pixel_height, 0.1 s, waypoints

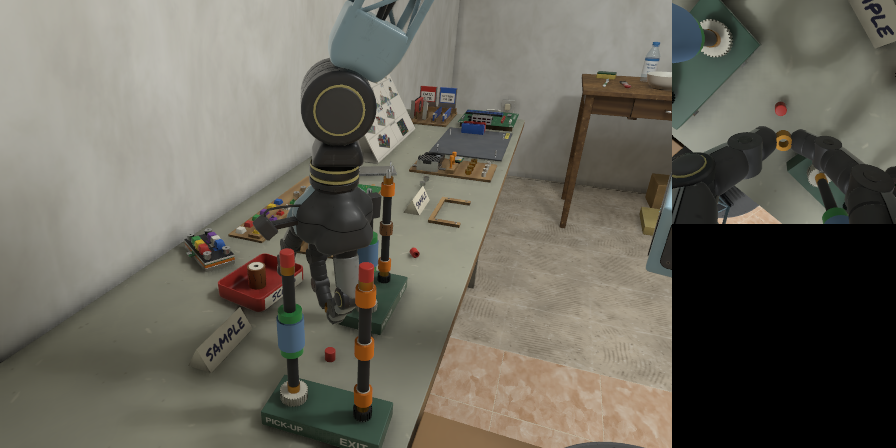R -9 396 578, -3 100 5, -42 -6 91, 10, tips 0 -18 176, 30 103 173, 0 15 178, -30 108 170. Camera 499, 0 43 90, 100 0 0

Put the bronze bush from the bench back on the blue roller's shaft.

R329267155500500499490t500509496i500496501m500486494r500499501
